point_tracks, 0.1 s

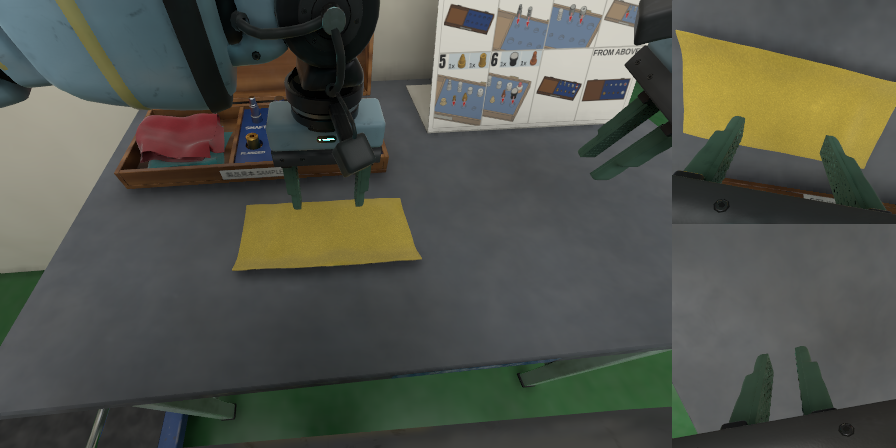R 301 -74 320, -9 45 89, -6 -89 44, 22. L -10 -36 368, 0 60 80, -100 5 -4, 70. Base. Head -4 53. Camera 354, 0 -60 -80
0: (748.3, 54.0, 0.213)
1: (609.7, 172.8, 0.311)
2: (591.9, 143.5, 0.329)
10: (324.2, 111.0, 0.272)
11: (292.5, 197.3, 0.366)
12: (361.4, 194.1, 0.370)
base: (0.000, 0.000, 0.000)
head: (-0.069, 0.926)

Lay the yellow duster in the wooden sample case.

10: (323.6, 127.9, 0.286)
11: (293.3, 206.9, 0.380)
12: (359.7, 203.7, 0.383)
